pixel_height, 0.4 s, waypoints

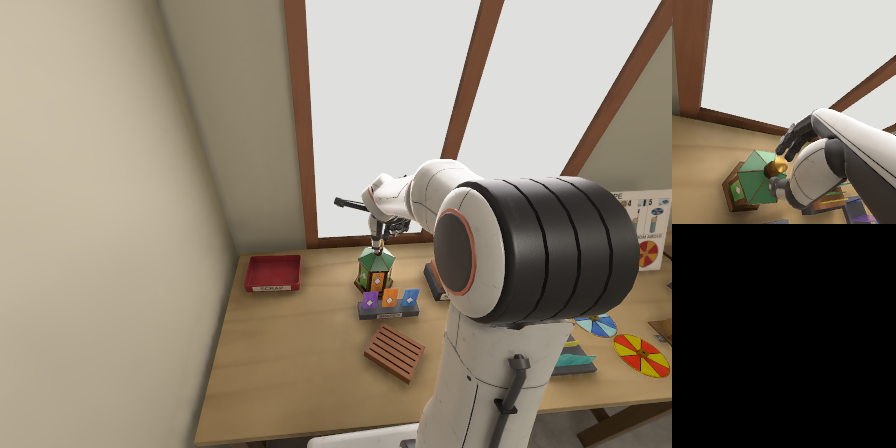R 136 607 639, -1 100 0, 38 0 93, 41, tips 22 35 176, 34 97 178, 9 97 178, -14 57 94, -30 55 85. Base. Camera 819, 0 64 77, 100 0 0

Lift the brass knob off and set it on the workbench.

R378240211499570500499t500500500m500499500r500500500l500500500 B500500500
